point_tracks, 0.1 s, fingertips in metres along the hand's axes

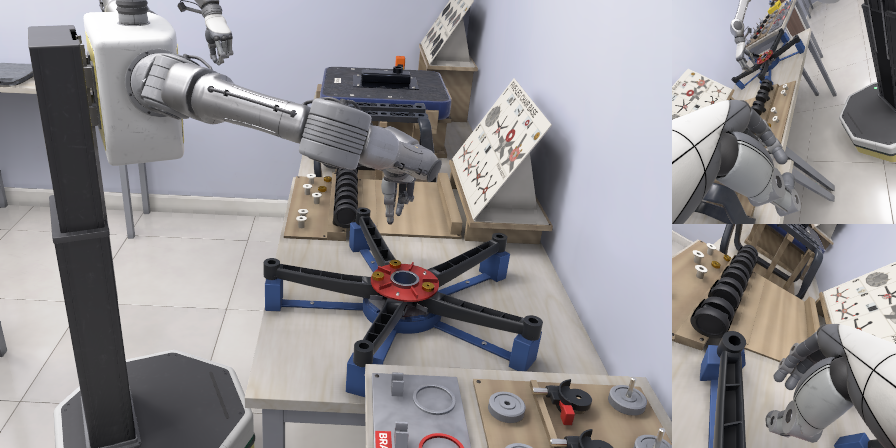R 135 -26 1586, -4 89 46, 33 -42 85, 34, tips 14 25 134, 26 76 136, 7 75 135, -10 43 71. L -379 -515 2119, -4 89 46, -54 -41 74, 4, tips 17 -36 122, 19 -66 124, 7 -47 80, -11 -43 71. Base. Camera 1620, 4 -89 -46
0: (395.5, 165.6, 1.531)
1: (388.6, 216.8, 1.563)
2: (394.4, 207.6, 1.609)
3 thumb: (0.014, 0.025, 0.134)
4 index: (0.026, 0.076, 0.136)
5 middle: (0.007, 0.075, 0.135)
6 ring: (-0.010, 0.043, 0.071)
10: (214.9, 23.6, 2.064)
11: (215.1, 61.3, 2.128)
12: (218.1, 62.9, 2.110)
13 thumb: (0.017, -0.036, 0.122)
14 index: (0.019, -0.066, 0.124)
15 middle: (0.007, -0.047, 0.080)
16 ring: (-0.011, -0.043, 0.071)
base: (0.000, 0.000, 0.000)

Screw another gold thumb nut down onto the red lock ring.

0: (386.0, 156.5, 1.579)
1: (381.0, 206.6, 1.611)
2: (384.5, 197.5, 1.658)
3 thumb: (0.015, 0.025, 0.134)
5 middle: (0.007, 0.075, 0.136)
10: (214.7, 23.6, 2.064)
11: (215.0, 61.3, 2.128)
12: (217.9, 62.9, 2.110)
14 index: (0.018, -0.065, 0.124)
